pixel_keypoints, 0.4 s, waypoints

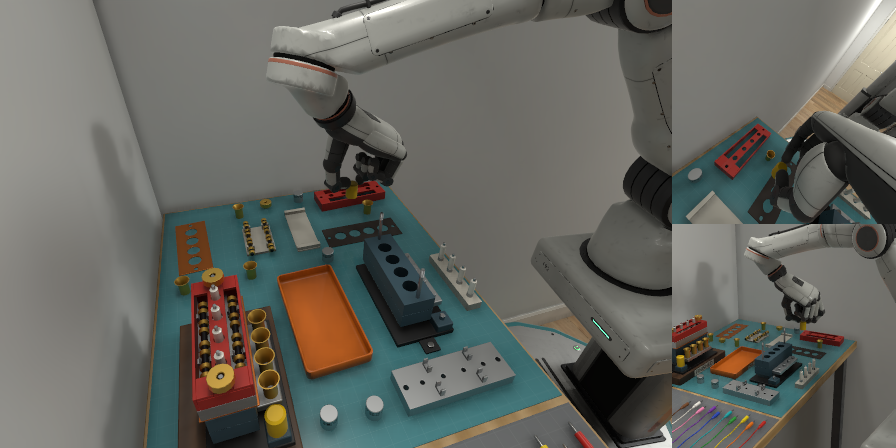R 34 -71 720, -11 71 70, 86 -29 43, 5, tips 24 47 155, 25 83 157, 9 63 93, -14 58 84, -30 58 75. Base. Camera 462, 1 -81 -59

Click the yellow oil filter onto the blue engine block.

R580354373557454379562446384t501506497i501494497m500501497r500502497l500501498 B500500500
